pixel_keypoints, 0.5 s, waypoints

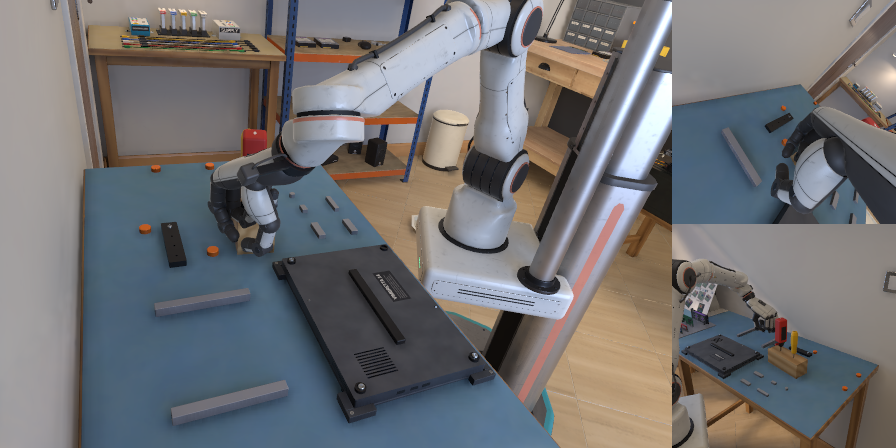R -152 35 770, -12 85 52, -74 -43 52, 3, tips 25 49 155, 25 85 157, 9 62 106, -14 57 94, -30 56 85. Base. Camera 1345, 13 -84 -52

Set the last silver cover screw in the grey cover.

R340389620345485608340475613t500500500i501500501m500500500r500500500l500500500 B500500500
